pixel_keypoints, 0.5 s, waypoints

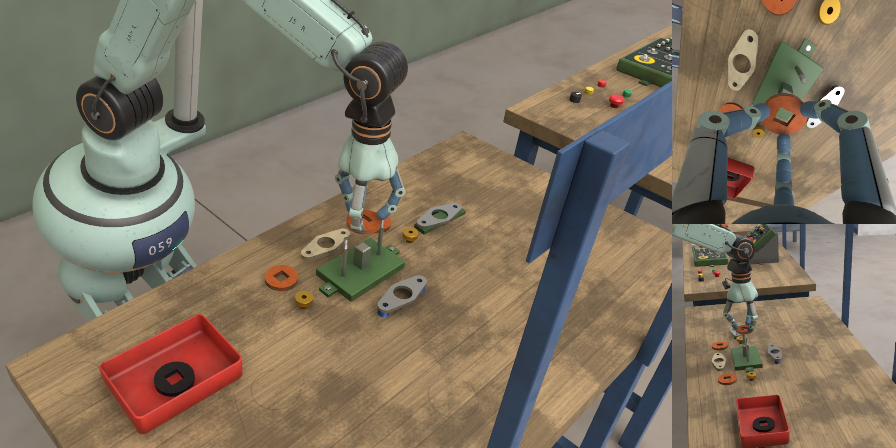R 47 -17 1102, -4 79 61, 68 47 -56, 42, tips 0 -27 146, 26 15 146, -26 14 146. Base. Camera 791, 5 -79 -61

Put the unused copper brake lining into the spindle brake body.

R531422528516500522535519531t500518492i475486487m525486486 B500500500
